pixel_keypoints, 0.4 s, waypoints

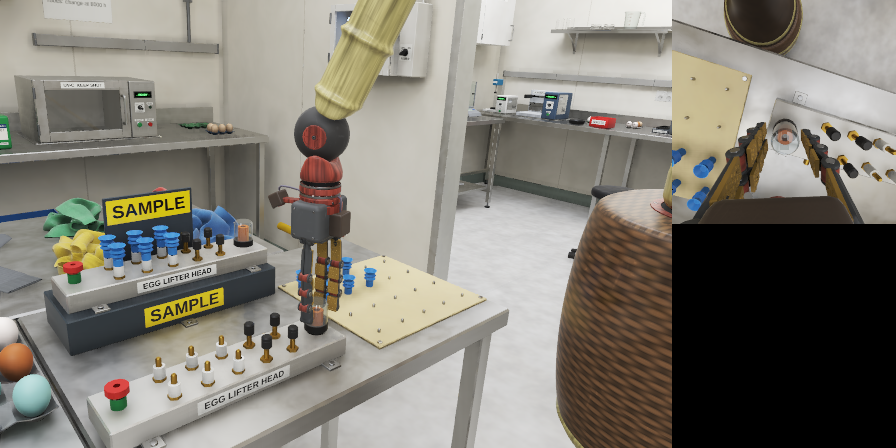R -31 131 851, -4 95 31, -49 25 -84, 49. Base. Camera 1319, 5 -95 -31

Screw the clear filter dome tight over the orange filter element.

R482514500485613480476622521 B500500500
